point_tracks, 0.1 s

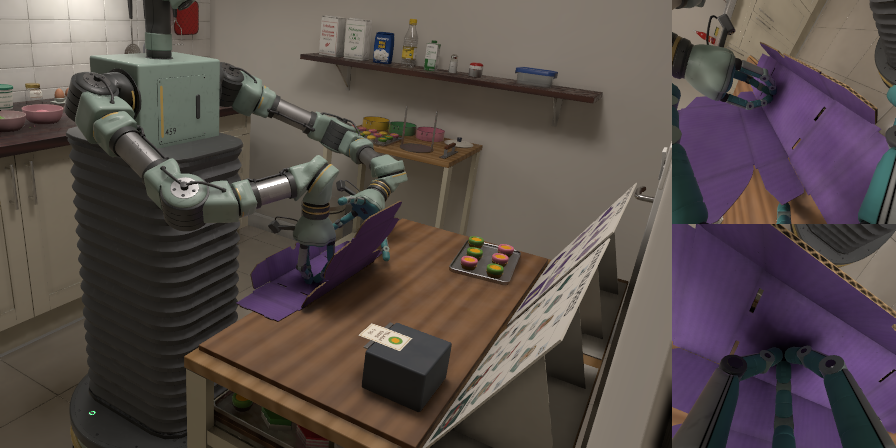R -55 120 1337, -7 93 36, 53 -27 80, 5, tips 0 -11 146, 9 5 146, -9 5 147. L 27 31 1451, -51 70 -51, -63 10 77, 142, tips 0 109 127, 95 -55 129, -95 -55 129. Base. Camera 1454, 8 -93 -37
0: (313.8, 226.7, 1.294)
1: (307.7, 277.2, 1.327)
2: (314.0, 273.5, 1.347)
3: (0.000, -0.011, 0.146)
4: (0.009, 0.005, 0.146)
5: (-0.009, 0.005, 0.147)
10: (369.2, 202.6, 1.512)
11: (325.8, 238.0, 1.513)
12: (368.0, 232.5, 1.388)
13: (0.000, 0.109, 0.127)
14: (0.095, -0.055, 0.129)
15: (-0.095, -0.055, 0.129)
base: (0.000, 0.000, 0.000)

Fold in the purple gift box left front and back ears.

0: (313.1, 232.2, 1.298)
1: (306.1, 282.6, 1.331)
2: (313.3, 278.2, 1.354)
3: (0.000, -0.013, 0.148)
4: (0.010, 0.007, 0.148)
5: (-0.010, 0.006, 0.148)
10: (369.6, 203.1, 1.512)
11: (326.2, 238.4, 1.513)
12: (368.4, 233.1, 1.389)
13: (0.000, 0.099, 0.135)
14: (0.085, -0.049, 0.136)
15: (-0.085, -0.049, 0.136)
